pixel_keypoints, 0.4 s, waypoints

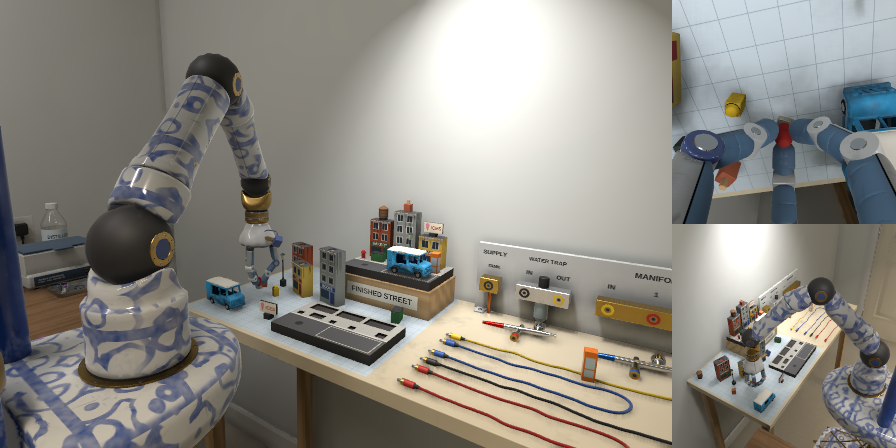R -202 141 1089, -1 98 19, -97 3 -22, 10, tips 0 -13 147, 11 7 147, -11 6 147. Base. Camera 1206, 1 -98 -19

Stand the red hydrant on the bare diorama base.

R426497478431565478423566478t500504498i495497497m504498498 B500500500
